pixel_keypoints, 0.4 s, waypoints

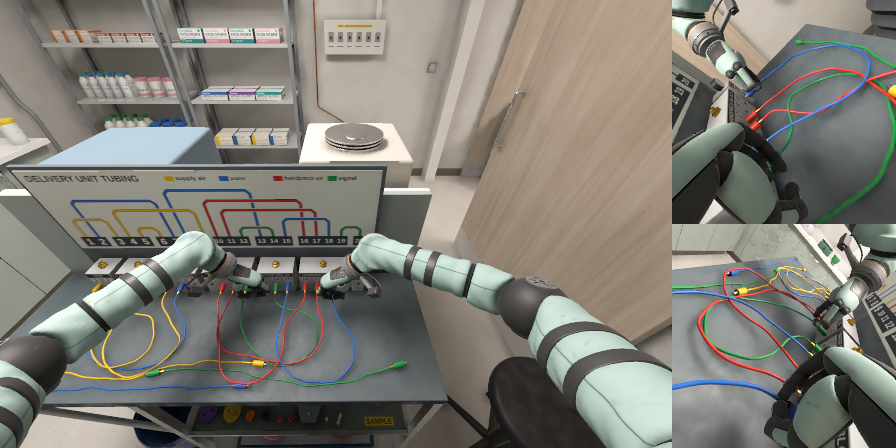R -10 200 665, 0 77 64, -100 -4 4, 0, tips 15 31 90, 16 45 91, 6 37 53. L -220 196 665, -4 78 62, -99 6 -14, 6, tips 15 -26 91, 15 -53 92, 6 -36 62. Base. Head 0 38. Camera 641, 0 -77 -64

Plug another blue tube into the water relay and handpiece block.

R491569526495611524488610524t501505498i501495497m500499501 L397568496402613498415611498t500500500i500500500m500500499 B500500500 E500499
